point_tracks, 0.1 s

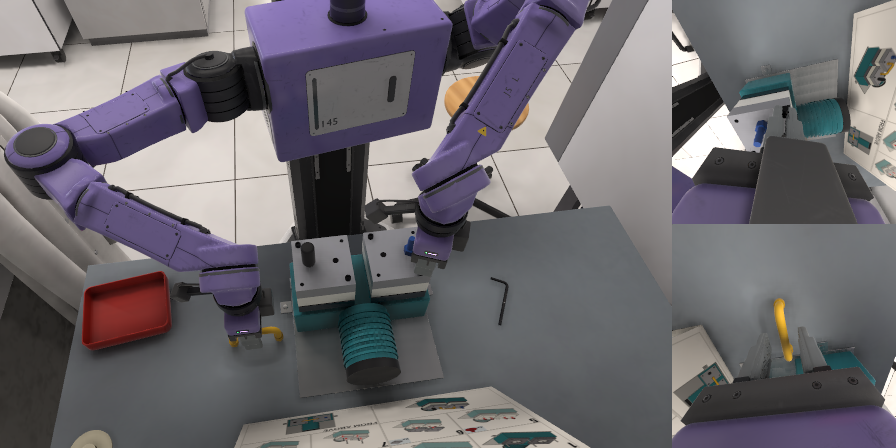R -143 182 791, 1 58 81, -13 -80 58, 39. L 142 64 736, 0 58 81, -26 79 -56, 8. Base. Camera 807, -1 -58 -81
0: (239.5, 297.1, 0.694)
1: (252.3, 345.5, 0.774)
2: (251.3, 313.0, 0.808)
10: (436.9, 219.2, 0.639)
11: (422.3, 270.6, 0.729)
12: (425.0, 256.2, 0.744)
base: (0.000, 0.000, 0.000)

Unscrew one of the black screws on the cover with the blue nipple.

0: (239.8, 297.2, 0.693)
1: (252.5, 345.7, 0.773)
2: (251.5, 313.2, 0.808)
10: (437.3, 219.8, 0.638)
11: (423.3, 274.3, 0.725)
12: (424.7, 253.7, 0.747)
